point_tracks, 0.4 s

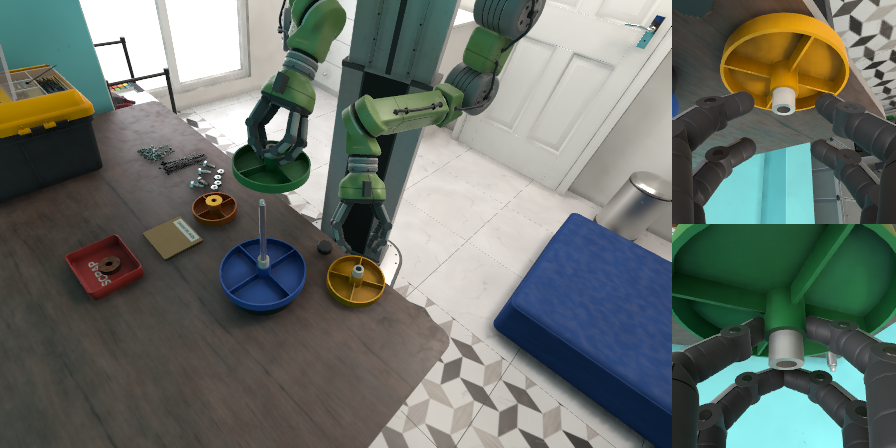R -125 -129 659, -38 91 15, 88 41 -25, 19, tips 19 -16 146, 18 19 146, -18 4 141, -18 -5 141. L 49 44 747, -4 99 15, 99 1 16, 40, tips 19 28 147, 18 -28 147, -18 -28 146, -18 28 146. Base. Camera 632, 12 -71 -69
0: (290.5, 89.6, 0.641)
1: (258.0, 149.2, 0.664)
2: (275.7, 156.8, 0.654)
3: (0.019, -0.016, 0.146)
4: (0.018, 0.019, 0.146)
5: (-0.018, 0.004, 0.141)
6: (-0.018, -0.005, 0.141)
10: (361.0, 186.1, 0.729)
11: (372.4, 243.9, 0.752)
12: (344.1, 243.9, 0.742)
13: (0.019, 0.028, 0.147)
14: (0.018, -0.028, 0.147)
15: (-0.018, -0.028, 0.146)
16: (-0.018, 0.028, 0.146)
base: (0.000, 0.000, 0.000)

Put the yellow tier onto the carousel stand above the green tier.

0: (286.2, 85.0, 0.565)
1: (254.8, 154.7, 0.586)
2: (267.6, 159.9, 0.581)
3: (0.019, 0.012, 0.132)
4: (0.018, -0.020, 0.124)
5: (-0.018, -0.018, 0.128)
6: (-0.018, 0.017, 0.128)
10: (360.9, 186.3, 0.728)
11: (372.3, 244.1, 0.752)
12: (344.0, 244.1, 0.742)
13: (0.018, 0.028, 0.147)
